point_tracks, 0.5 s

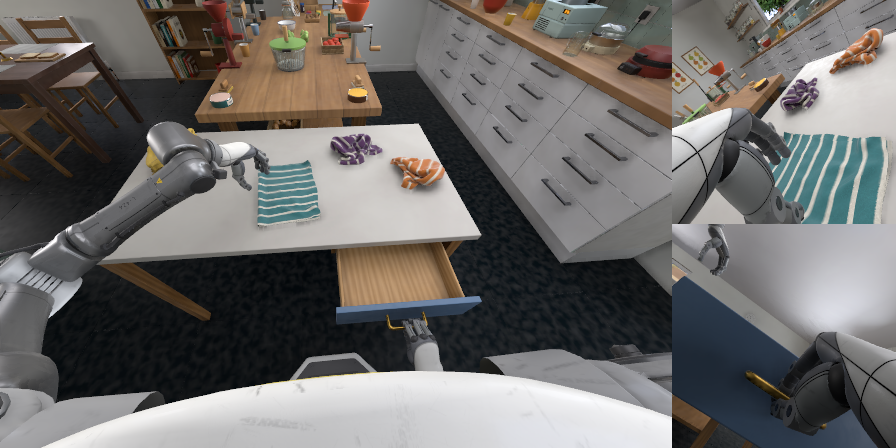R 208 297 663, -8 -33 94, -5 -94 -33, 0, tips 17 43 133, 21 52 134, 4 48 133, -11 53 131. L -236 -137 666, 9 47 88, -50 79 -37, 54, tips 13 -16 134, 25 -86 135, 7 -86 135, -12 -86 131. Base. Camera 1413, 0 -60 -80
0: (423.5, 360.0, 0.550)
1: (405.0, 326.0, 0.667)
2: (405.4, 320.7, 0.660)
3: (0.017, 0.043, 0.133)
4: (0.021, 0.052, 0.134)
5: (0.004, 0.048, 0.133)
6: (-0.011, 0.053, 0.131)
10: (236.5, 145.8, 0.560)
11: (247.6, 186.0, 0.652)
12: (263.3, 168.3, 0.680)
13: (0.013, -0.016, 0.134)
14: (0.025, -0.086, 0.135)
15: (0.007, -0.086, 0.135)
16: (-0.012, -0.086, 0.131)
base: (0.000, 0.000, 0.000)

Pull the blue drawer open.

0: (426.2, 367.8, 0.539)
1: (407.2, 331.8, 0.656)
2: (407.6, 326.5, 0.649)
3: (0.021, 0.074, 0.117)
4: (0.021, 0.038, 0.126)
5: (0.005, 0.043, 0.130)
6: (-0.011, 0.049, 0.129)
10: (236.5, 145.8, 0.560)
11: (247.6, 186.0, 0.651)
12: (263.3, 168.3, 0.679)
13: (0.012, -0.016, 0.134)
16: (-0.012, -0.087, 0.131)
